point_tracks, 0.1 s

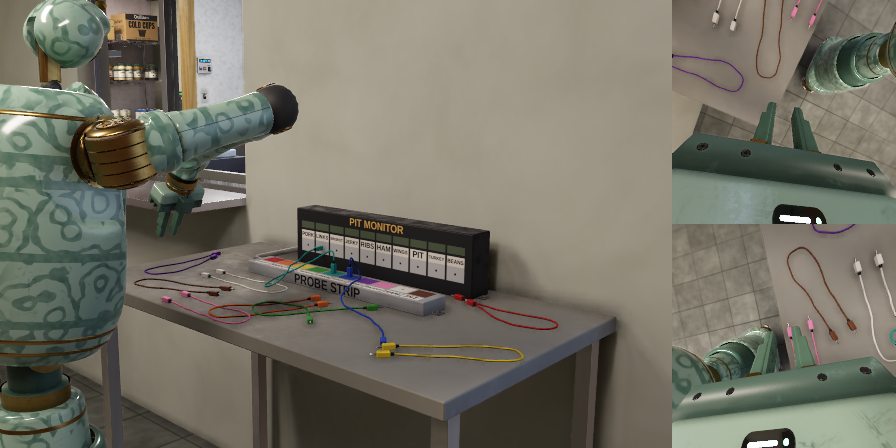R -387 13 1726, -35 80 49, 70 -13 70, 22. L -586 -106 1889, 25 97 2, -51 15 -85, 23. Base. Camera 1311, 0 -98 -18
0: (178.8, 185.8, 1.667)
1: (157.9, 230.1, 1.711)
2: (173.8, 227.6, 1.741)
10: (88.4, 134.2, 1.886)
11: (94.2, 181.6, 1.870)
12: (107.4, 179.8, 1.907)
base: (0.000, 0.000, 0.000)

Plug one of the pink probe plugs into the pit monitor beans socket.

0: (179.0, 190.3, 1.668)
1: (158.0, 234.4, 1.712)
2: (174.0, 231.9, 1.742)
10: (88.4, 134.2, 1.886)
11: (94.1, 181.6, 1.870)
12: (107.4, 179.8, 1.907)
